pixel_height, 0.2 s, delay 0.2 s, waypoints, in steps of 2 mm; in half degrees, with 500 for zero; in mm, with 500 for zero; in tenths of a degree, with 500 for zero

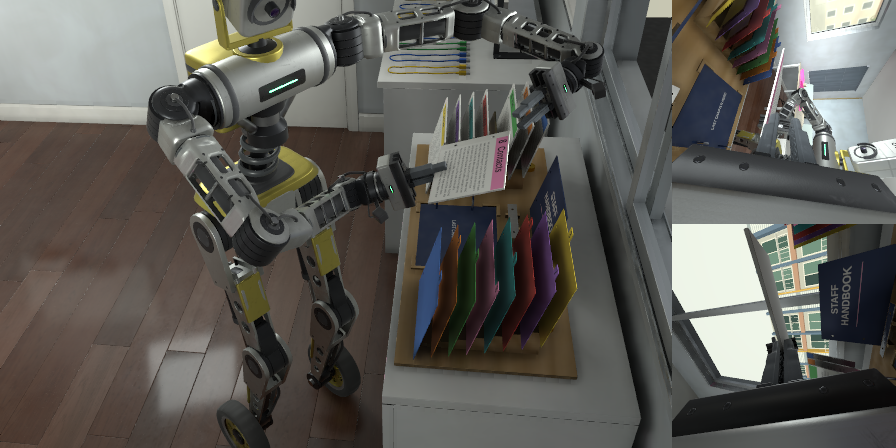R 172 829 1214, 93 -34 -11, 33 94 -9, 3. L 334 745 1261, -74 28 -61, -42 -90 10, 17. Base. Camera 1894, -3 62 78, 100 5 0

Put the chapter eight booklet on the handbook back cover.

R436182517501497516497 L518109577502503489500 B500500500
